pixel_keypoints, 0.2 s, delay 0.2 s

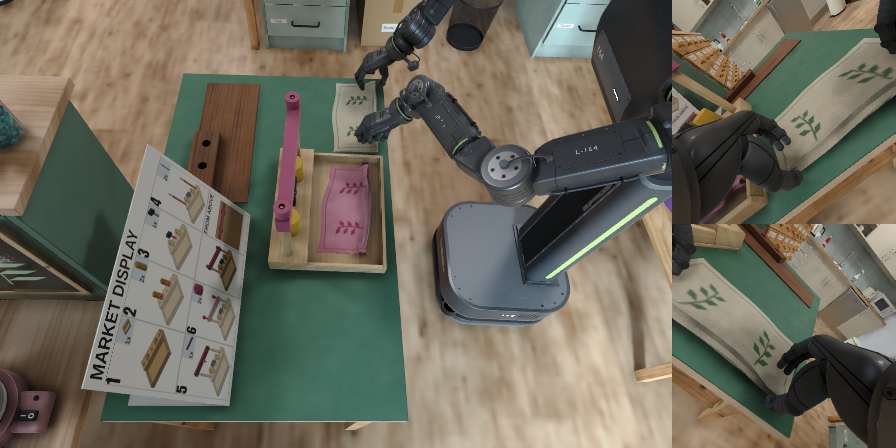R 101 -396 1195, -4 47 88, -100 -2 -3, 36, tips 13 15 104, 20 64 105, 6 64 105, -9 34 55, -18 33 50. L 98 -226 1102, -4 47 88, 100 3 3, 36, tips 13 -15 104, 20 -64 105, 5 -64 105, -8 -34 55, -18 -33 50. Base. Camera 1644, 4 -47 -88

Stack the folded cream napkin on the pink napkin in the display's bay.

R539246510542298509525297510t500500500i500500500m500500500r500499499l501500499 L542328512547377511524376511t500500500i500500500m501500500l500500500
